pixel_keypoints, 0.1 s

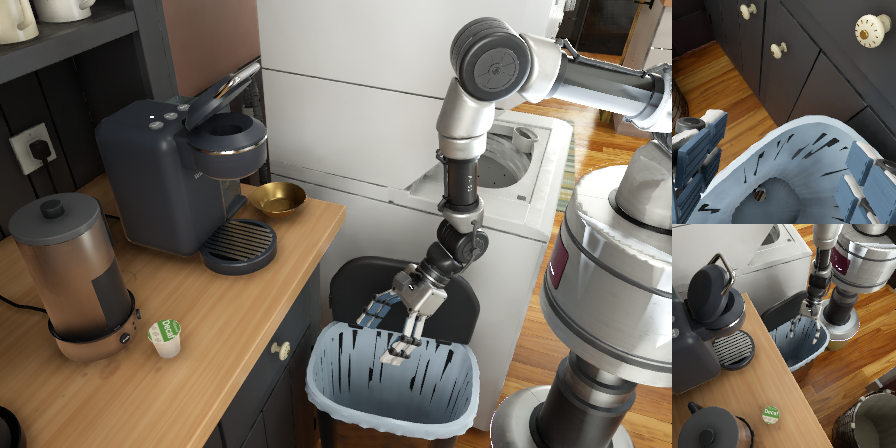R 87 227 997, -56 78 27, -39 -54 75, 90. Camera 1573, 0 -81 -59

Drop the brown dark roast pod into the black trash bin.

R581582465556682467532626465
